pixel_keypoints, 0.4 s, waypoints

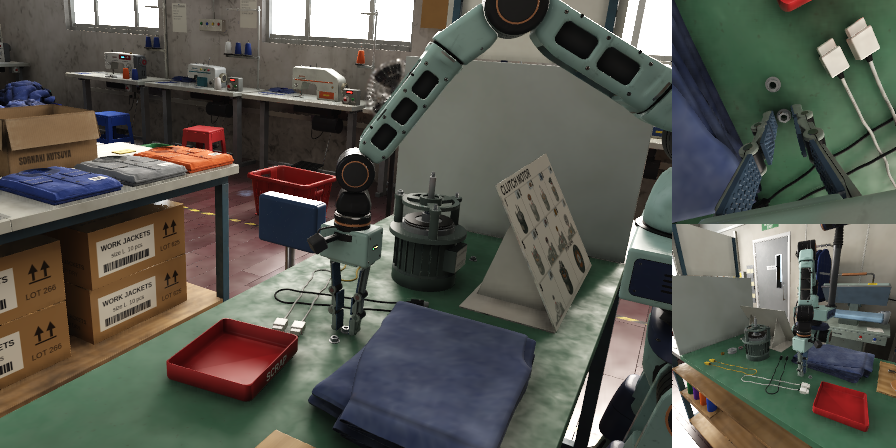R 19 175 1079, -5 95 31, -85 -20 48, 23. Base. Camera 520, 5 -95 -31

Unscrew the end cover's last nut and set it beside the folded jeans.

R516500485519601480505588492 B500500500
